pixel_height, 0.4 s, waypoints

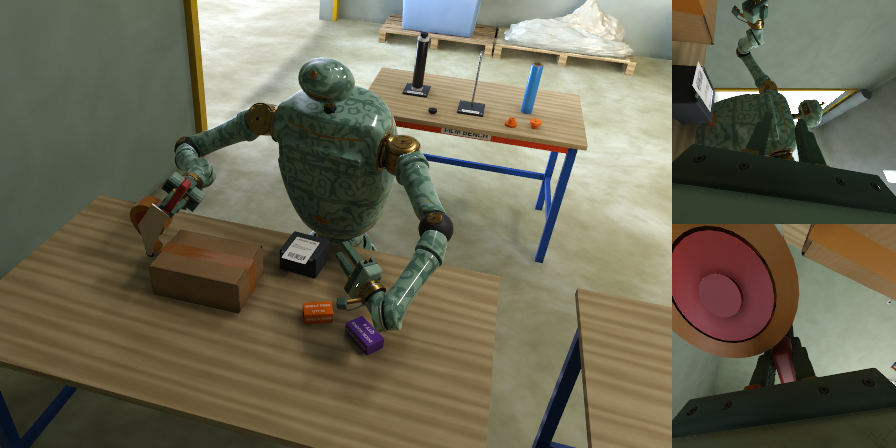R -424 919 1377, -26 2 -96, 80 57 -21, 22. L 62 925 1222, -52 -29 80, 29 -94 -16, 33. Base. Camera 1149, 3 57 82, 100 -5 0

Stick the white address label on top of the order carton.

R167208231500500501479 L331266158454508462500 B500500500
